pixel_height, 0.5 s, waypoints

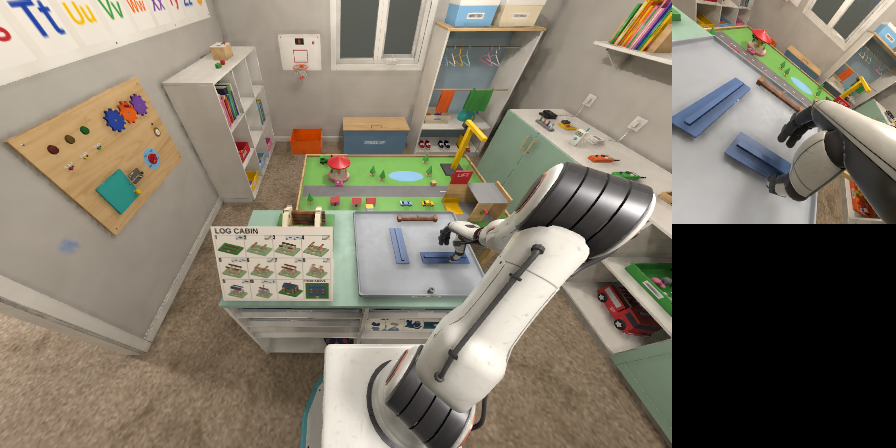R 466 767 545, -1 100 0, -1 0 100, 64, tips 21 24 177, 33 109 178, 9 110 178, -14 57 94, -30 55 84. Base. Head 0 48. Camera 842, 0 74 67, 100 0 0

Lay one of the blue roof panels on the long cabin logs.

R448250069500502498499t500499500m500499500r500500500l500500500 B500500500 E499500
